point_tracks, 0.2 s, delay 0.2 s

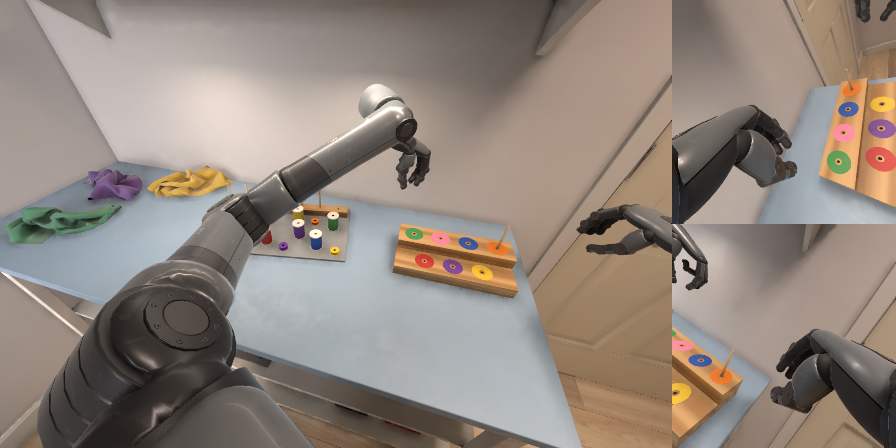R 526 29 541, -18 36 91, 7 -92 38, 23, tips 17 27 123, 25 66 125, 6 66 125, -14 67 121. L 188 -109 674, 2 77 64, -85 35 -39, 20, tips 17 -29 124, 25 -65 124, 6 -65 125, -13 -40 67. Base. Head 41 40. Camera 549, 0 -77 -64
0: (669.4, 213.8, 0.431)
1: (594.1, 246.8, 0.532)
2: (587.9, 227.3, 0.549)
3: (0.017, 0.027, 0.123)
4: (0.025, 0.066, 0.125)
5: (0.006, 0.066, 0.125)
6: (-0.014, 0.067, 0.121)
10: (417.1, 134.6, 0.596)
11: (402.5, 182.9, 0.666)
12: (414.1, 178.4, 0.682)
13: (0.017, -0.029, 0.124)
14: (0.025, -0.065, 0.124)
15: (0.006, -0.065, 0.125)
16: (-0.013, -0.040, 0.067)
base: (0.000, 0.000, 0.000)
head: (0.715, 0.697)

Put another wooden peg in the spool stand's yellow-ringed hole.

0: (669.4, 213.8, 0.431)
1: (594.1, 246.9, 0.532)
2: (587.9, 227.3, 0.549)
6: (-0.015, 0.067, 0.121)
10: (373.7, 129.3, 0.634)
11: (363.7, 175.7, 0.702)
12: (375.6, 171.8, 0.719)
head: (0.714, 0.697)
